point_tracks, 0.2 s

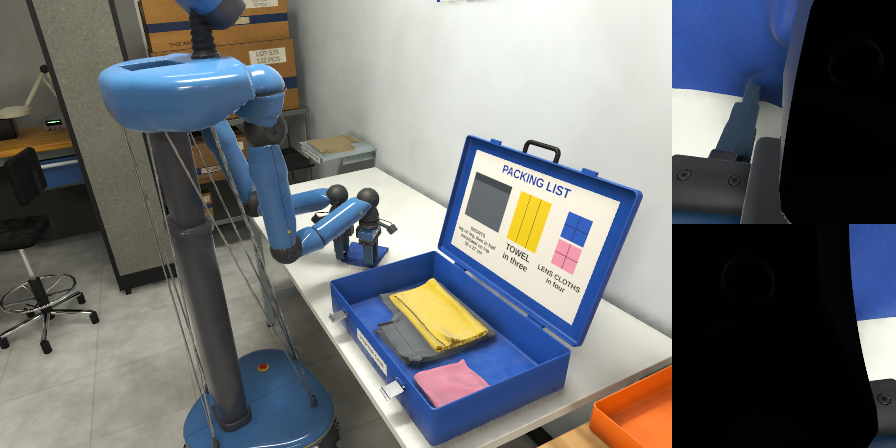R 123 115 1616, 9 88 47, 40 -46 79, 42. L 24 100 1663, 9 88 47, -40 46 -79, 43. Base. Camera 850, -7 -90 -43
0: (368.5, 225.9, 1.560)
1: (367.3, 260.7, 1.592)
2: (373.4, 251.5, 1.641)
10: (338.8, 221.4, 1.607)
11: (338.2, 255.3, 1.638)
12: (344.9, 246.4, 1.688)
base: (0.000, 0.000, 0.000)

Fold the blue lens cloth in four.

0: (368.7, 230.1, 1.565)
1: (367.5, 264.7, 1.598)
2: (373.6, 255.2, 1.647)
10: (338.9, 225.5, 1.613)
11: (338.6, 259.1, 1.646)
12: (345.2, 249.8, 1.695)
